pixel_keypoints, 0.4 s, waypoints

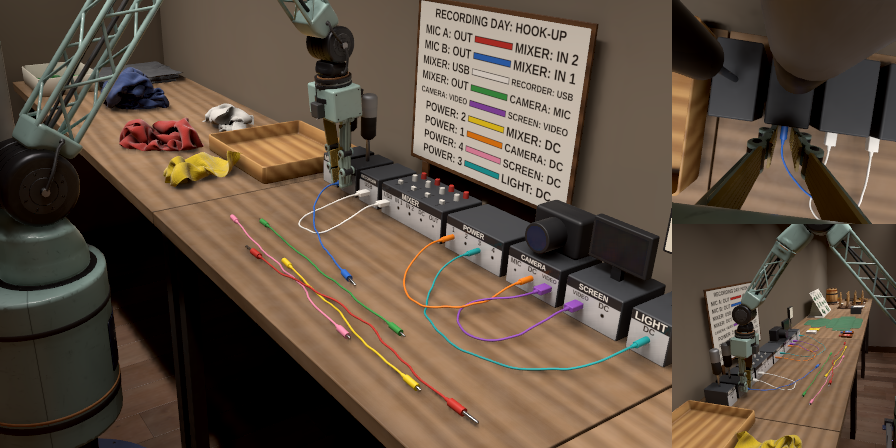R 13 -122 1874, 8 89 45, 55 34 -77, 25. Base. Camera 686, 1 -92 -40

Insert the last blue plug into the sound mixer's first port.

R499355496499418495507425498 B500500500
